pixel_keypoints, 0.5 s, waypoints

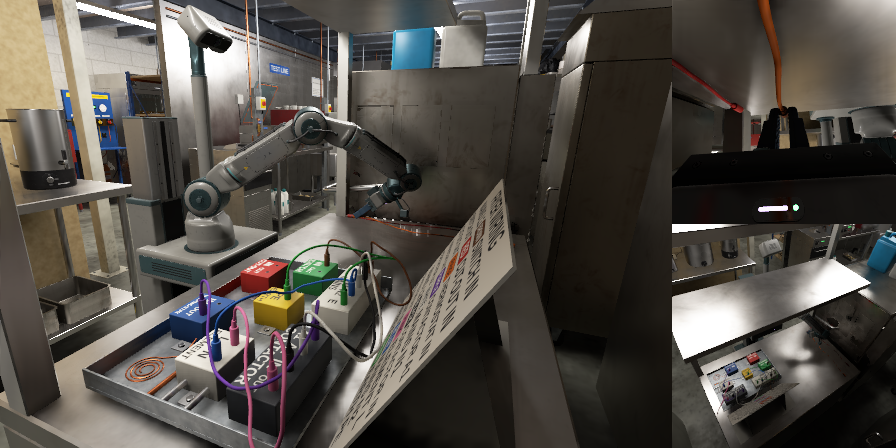R 79 -35 1265, -70 50 51, -45 26 -86, 10. Base. Camera 356, 1 -96 -28

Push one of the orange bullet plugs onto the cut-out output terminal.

R508431362494481358492483363 B500500500
